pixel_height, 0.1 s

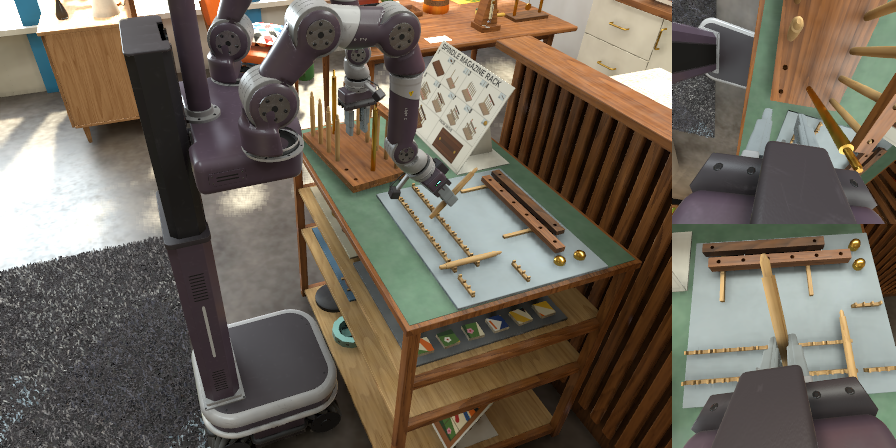R 282 789 1108, 62 77 18, 40 -11 -91, 14. L 54 715 1340, 1 100 0, 89 -1 45, 34. Base. Camera 908, 0 62 79, 100 1 0

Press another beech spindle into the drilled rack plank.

R443188124509494484486 L373123211499500500500 B500500500
